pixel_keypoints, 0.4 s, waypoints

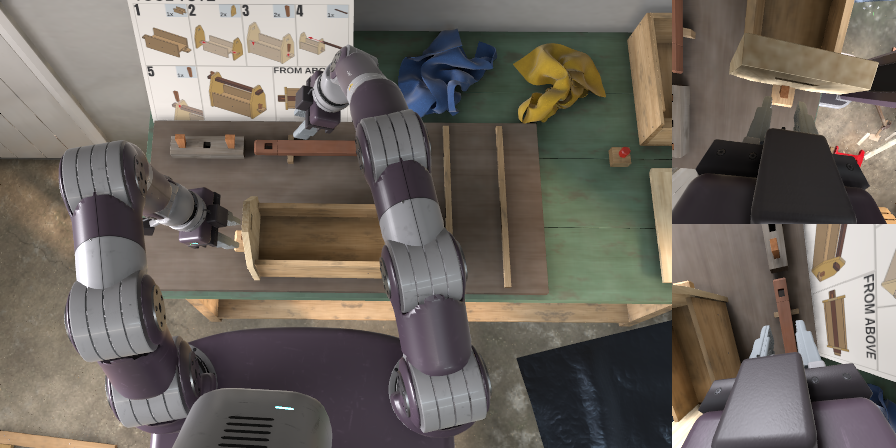R -63 -190 1349, -41 26 87, 1 -96 29, 34. L -195 16 1324, 41 27 87, -2 96 -29, 34. Base. Camera 2192, -1 -29 -96

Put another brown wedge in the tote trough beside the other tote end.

R434316515413373514413334514 L310483501 B500500500
